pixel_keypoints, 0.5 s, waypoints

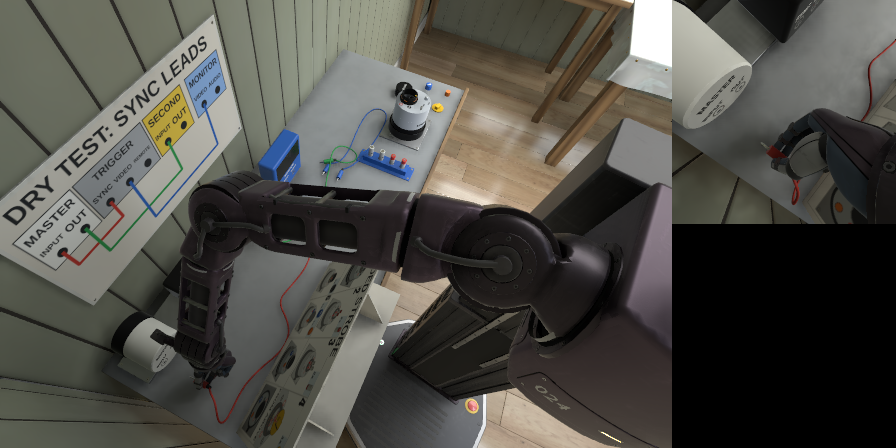R -272 320 741, -37 88 29, 28 -20 94, 7, tips 11 29 104, 19 49 105, 4 49 105, -9 36 47, -18 35 43. Base. Camera 1644, 5 -49 -87

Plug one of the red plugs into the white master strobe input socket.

R360645513343719518349710508t502520492i498489496m500490495r500500500l500500500 B500500500
